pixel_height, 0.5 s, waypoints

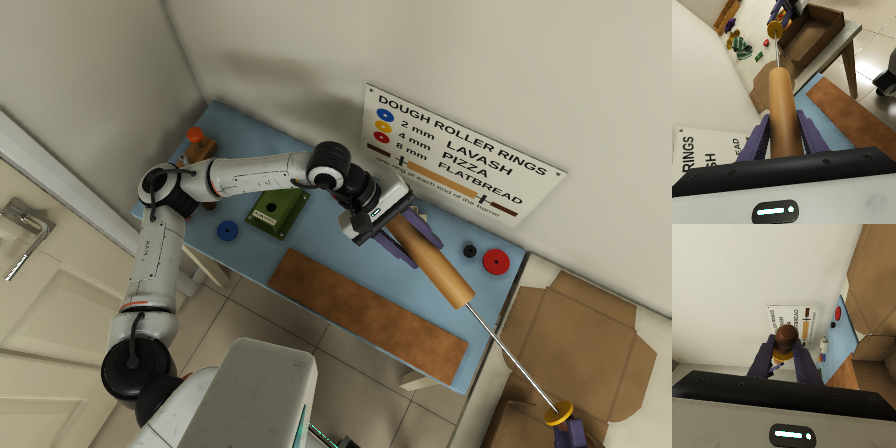R 406 929 -27, -9 -13 99, -17 98 11, 33. L 161 859 269, 66 67 -33, -73 48 -50, 47. Base. Camera 1130, 0 94 35, 100 0 0

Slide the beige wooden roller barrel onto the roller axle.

R544397212501492500467 L452276258500506501490 B500500500
